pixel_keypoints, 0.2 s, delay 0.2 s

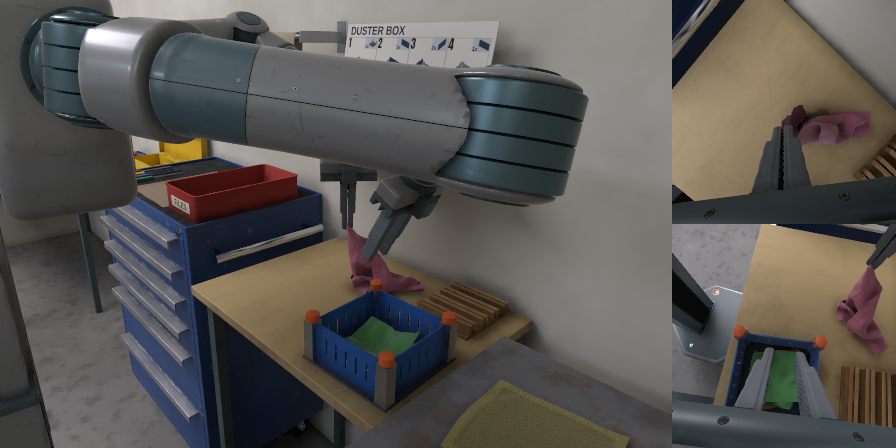R 73 46 888, -34 70 63, 72 -24 65, 29. L 27 -2 1185, -1 88 47, 100 -1 4, 2. Base. Camera 1428, 1 -93 -36

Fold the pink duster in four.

R561459524519524529539513531 L494388486500461482488462480 B500500500
